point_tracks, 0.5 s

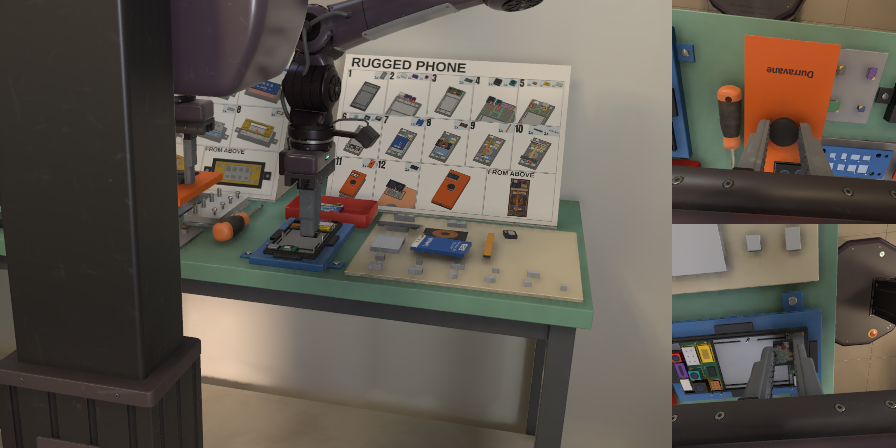R -39 2 1190, -2 95 31, -25 30 -92, 19. L -254 -79 1270, -2 95 32, -97 -10 22, 28. Base. Camera 1283, 2 -95 -31
0: (310.2, 146.1, 1.153)
1: (312.6, 220.2, 1.208)
2: (305.4, 227.9, 1.173)
10: (174.4, 99.2, 1.232)
11: (163.7, 172.4, 1.275)
12: (191.3, 174.9, 1.265)
base: (0.000, 0.000, 0.000)

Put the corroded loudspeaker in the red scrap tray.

0: (339.5, 123.1, 1.246)
1: (339.1, 194.4, 1.293)
2: (336.0, 197.7, 1.275)
10: (174.5, 99.2, 1.232)
11: (171.8, 173.1, 1.273)
12: (183.4, 174.1, 1.268)
